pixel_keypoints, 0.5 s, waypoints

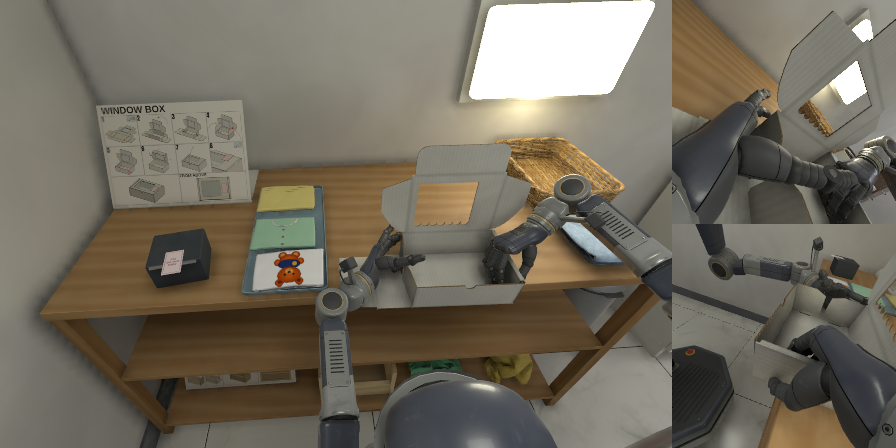R 386 130 749, -9 96 24, -99 -6 -14, 13, tips 21 35 123, 21 63 125, 5 63 124, -13 62 121, -30 62 109. L 182 71 777, 99 -9 8, 12 65 -75, 96, tips 71 13 109, 27 -143 97, 3 -129 120, -16 -134 108, -17 -33 71. Base. Camera 1400, -2 -76 -65

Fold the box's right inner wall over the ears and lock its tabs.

R681501501681581485665579485t496495501i500502500m500502501r500504501l502506500 L526561518583575511569525514t499500501i500499499m500501500r500501500l500503501 B500500500
